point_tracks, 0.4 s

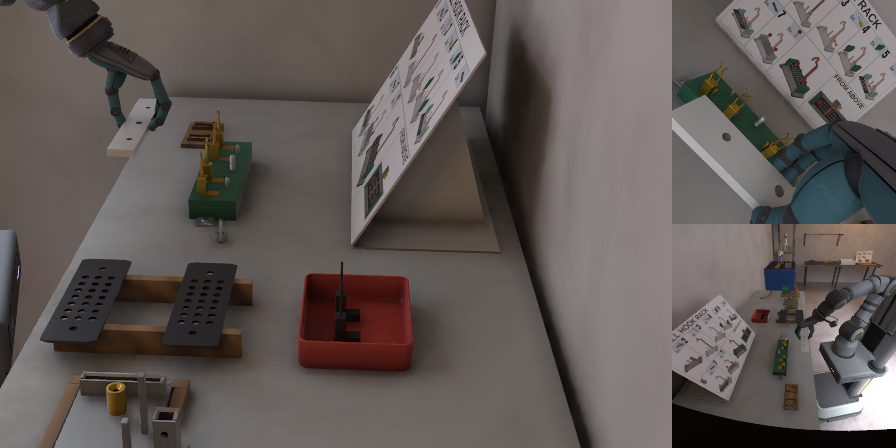R -271 -143 1409, -2 90 43, 100 3 -2, 30, tips 13 17 104, 20 60 106, 5 60 105. Base. Camera 602, 3 -90 -43
0: (132.0, 32.9, 1.357)
1: (119.0, 118.3, 1.409)
2: (155.6, 119.5, 1.408)
3: (0.013, 0.017, 0.104)
4: (0.020, 0.060, 0.106)
5: (0.005, 0.060, 0.105)
base: (0.000, 0.000, 0.000)

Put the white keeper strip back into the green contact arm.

0: (206.7, 4.9, 1.373)
1: (196.5, 90.6, 1.425)
2: (222.1, 91.4, 1.424)
3: (0.014, 0.030, 0.102)
4: (0.020, 0.053, 0.104)
5: (0.005, 0.054, 0.103)
